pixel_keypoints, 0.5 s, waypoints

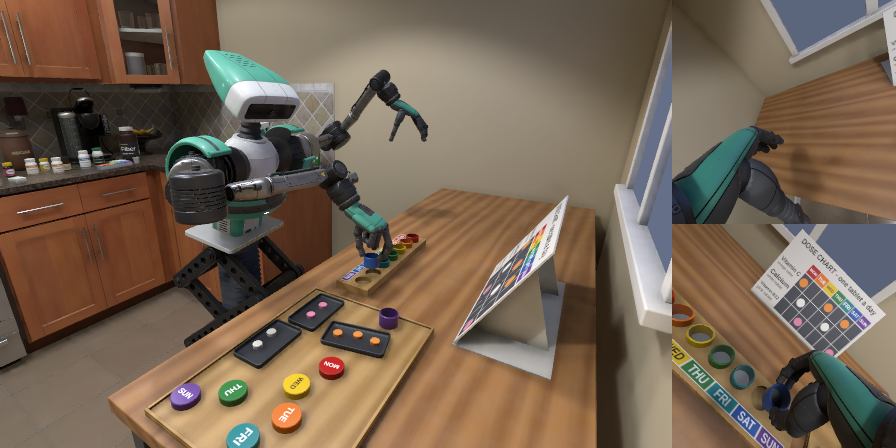R 90 75 922, 0 94 34, 92 14 -37, 32, tips 15 23 124, 24 70 126, 6 71 125, -10 42 56, -22 42 51. L 258 -309 1307, 1 94 34, -100 0 1, 96, tips 15 12 123, 21 -106 124, 4 -106 125, -13 -107 122, -28 -104 102. Base. Camera 464, 0 -94 -34

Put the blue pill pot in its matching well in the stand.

R538485517530549514543553521t501514497i499493499m500493498r500499501l500500500 L572318500
